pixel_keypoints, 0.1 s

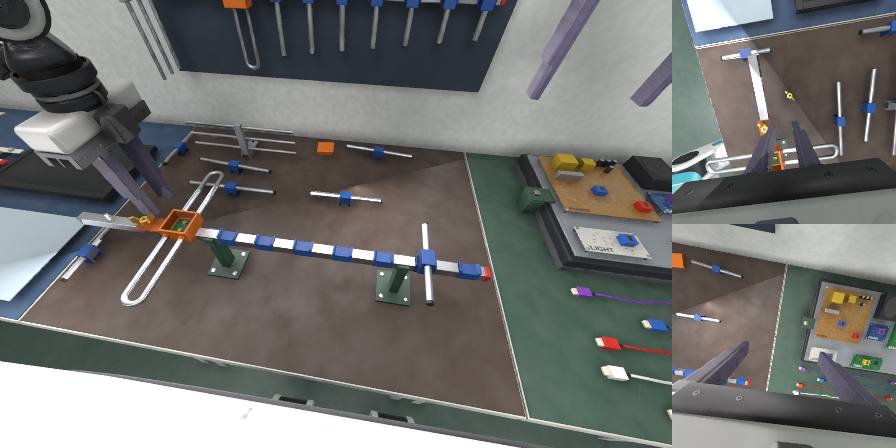R 348 -182 351, 0 62 79, 99 11 -9, 128. L -301 -41 428, -1 62 78, 16 -77 61, 30. Base. Head 8 52. Camera 435, 0 -62 -78

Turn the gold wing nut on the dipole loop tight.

R844128499 L275374482333453486316485486 B500500500
